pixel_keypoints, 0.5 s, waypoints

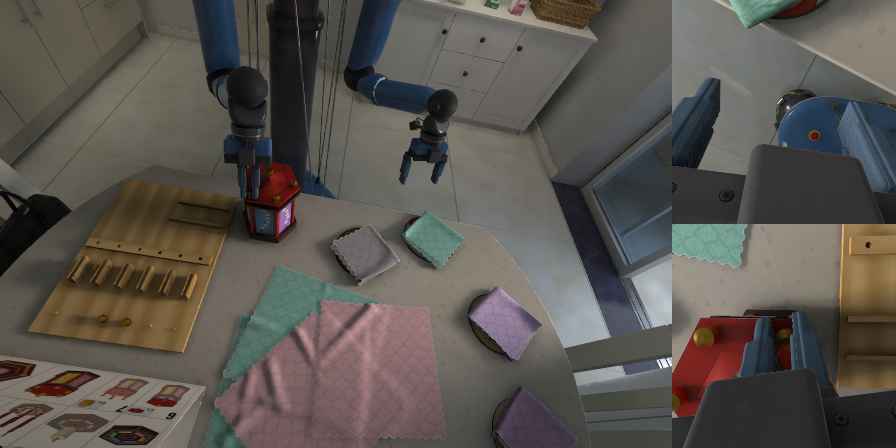R -198 -74 731, -11 86 49, -99 -3 -17, 15. L 251 -137 963, -10 76 64, -98 4 -21, 94. Base. Camera 768, 15 -57 -81

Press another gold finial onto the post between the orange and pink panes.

R412371495423449497403448495 L593376500564432500598431500 B500500500
